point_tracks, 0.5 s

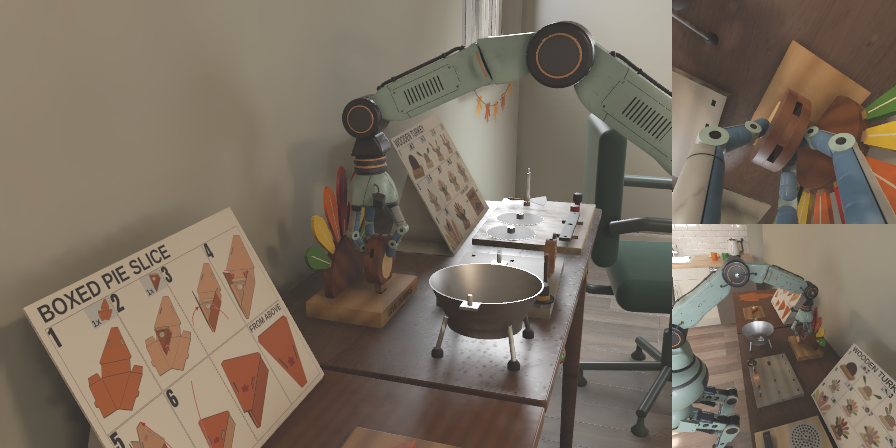R 75 48 1406, 8 96 26, -91 -4 42, 20, tips 0 -27 146, 7 12 140, -7 12 140. Base. Camera 560, -3 -96 -28
0: (370.7, 186.3, 1.374)
1: (384.9, 248.9, 1.397)
2: (365.3, 247.8, 1.414)
3: (0.000, -0.027, 0.146)
4: (0.007, 0.012, 0.140)
5: (-0.007, 0.012, 0.140)
base: (0.000, 0.000, 0.000)

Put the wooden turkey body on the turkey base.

0: (371.1, 188.8, 1.376)
1: (381.4, 251.1, 1.403)
2: (369.3, 250.4, 1.413)
3: (0.000, -0.003, 0.134)
4: (-0.002, -0.002, 0.132)
5: (0.002, -0.002, 0.132)
